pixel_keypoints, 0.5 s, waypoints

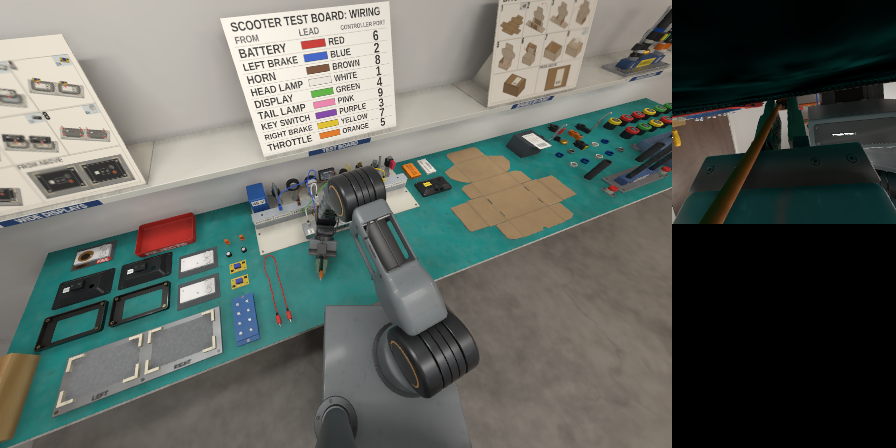R -51 159 788, -8 100 0, 99 8 -6, 12. Base. Head 0 55. Camera 1559, 0 -57 -82

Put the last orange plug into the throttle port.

R487512446483564462489564464 B500500500 E499500
